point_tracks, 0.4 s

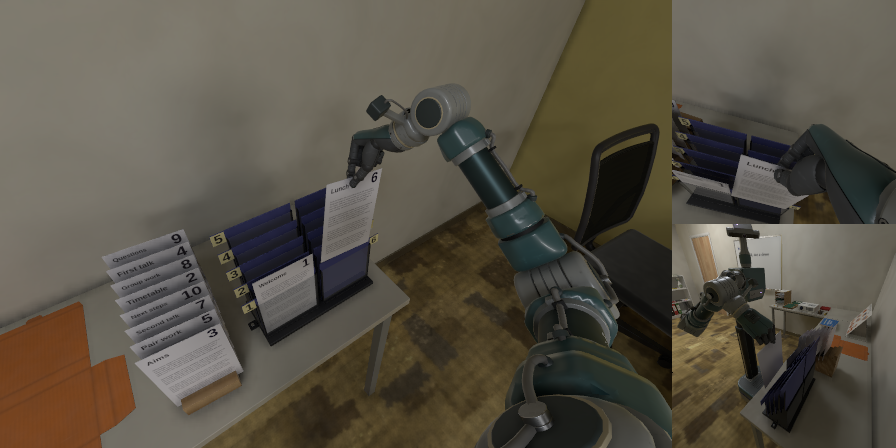R 34 -91 645, -35 78 52, -44 -63 64, 0, tips 15 41 124, 17 52 126, 6 44 63, -10 42 56, -22 41 51. Base. Camera 770, 0 -73 -69
0: (376.2, 123.5, 0.582)
1: (353.9, 181.2, 0.638)
2: (349.3, 175.9, 0.651)
3: (0.015, 0.041, 0.124)
4: (0.017, 0.052, 0.126)
5: (0.006, 0.044, 0.063)
6: (-0.010, 0.042, 0.056)
7: (-0.022, 0.041, 0.051)
base: (0.000, 0.000, 0.000)

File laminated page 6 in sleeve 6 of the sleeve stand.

0: (378.5, 136.7, 0.594)
1: (353.5, 189.7, 0.656)
2: (349.0, 183.8, 0.667)
3: (0.017, 0.053, 0.120)
4: (0.019, 0.040, 0.122)
7: (-0.021, 0.041, 0.052)
